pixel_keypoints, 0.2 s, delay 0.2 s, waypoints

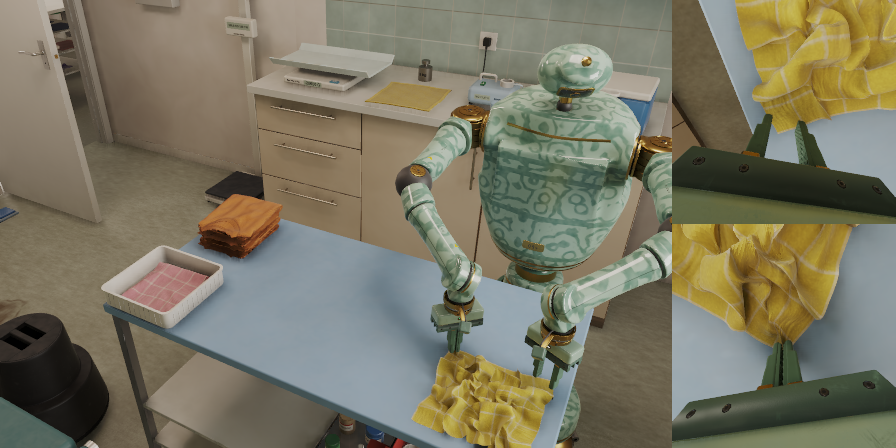R 281 292 1402, 3 85 52, -98 13 -17, 2. L 463 337 1295, 1 85 53, -57 -43 70, 33. Base. Camera 1001, -2 -85 -52

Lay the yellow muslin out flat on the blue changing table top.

R620624502619681501613684502 L719661499700716494719729504 B500500500
